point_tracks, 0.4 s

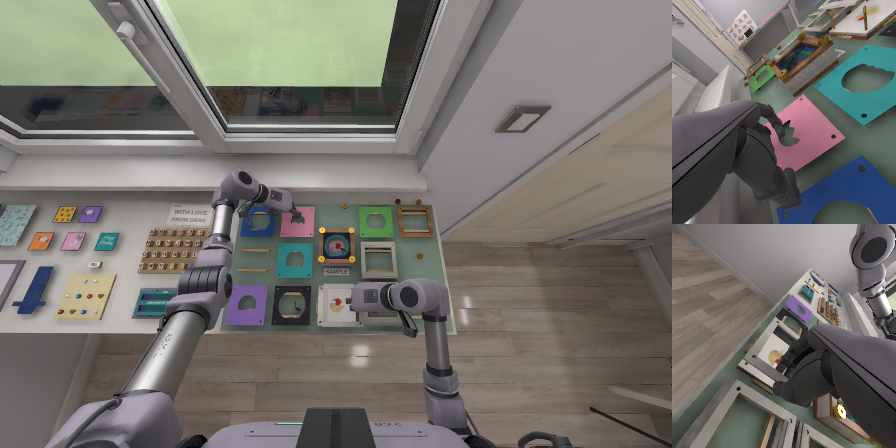R 78 247 683, -1 36 93, -100 0 -2, 9, tips 14 36 124, 22 60 125, 5 60 125, -12 43 56, -28 40 51. L -187 -32 846, 0 36 93, -100 -3 1, 29, tips 15 -16 108, 24 -77 109, 5 -44 74, -11 -40 66, -27 -38 60. Base. Head 0 69. Camera 814, 0 -36 -93
0: (366.1, 302.6, 0.571)
1: (365.3, 303.9, 0.683)
2: (355.7, 303.9, 0.683)
3: (0.014, 0.036, 0.124)
4: (0.022, 0.060, 0.125)
5: (0.005, 0.060, 0.125)
6: (-0.012, 0.043, 0.056)
7: (-0.028, 0.040, 0.051)
10: (277.8, 200.0, 0.734)
11: (278.9, 214.3, 0.846)
12: (291.9, 214.7, 0.845)
13: (0.015, -0.016, 0.108)
14: (0.024, -0.077, 0.109)
15: (0.005, -0.044, 0.074)
16: (-0.011, -0.040, 0.066)
17: (-0.027, -0.038, 0.060)
base: (0.000, 0.000, 0.000)
head: (0.002, 1.198)

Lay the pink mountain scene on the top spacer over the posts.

0: (362.7, 304.1, 0.576)
1: (360.3, 304.1, 0.689)
2: (353.8, 304.1, 0.688)
3: (0.017, 0.050, 0.119)
4: (0.021, 0.053, 0.122)
5: (0.005, 0.054, 0.122)
7: (-0.027, 0.040, 0.051)
10: (278.8, 202.0, 0.747)
11: (279.7, 215.9, 0.859)
12: (292.6, 216.4, 0.858)
14: (0.024, -0.078, 0.109)
15: (0.005, -0.044, 0.073)
17: (-0.027, -0.038, 0.059)
head: (-0.001, 1.198)
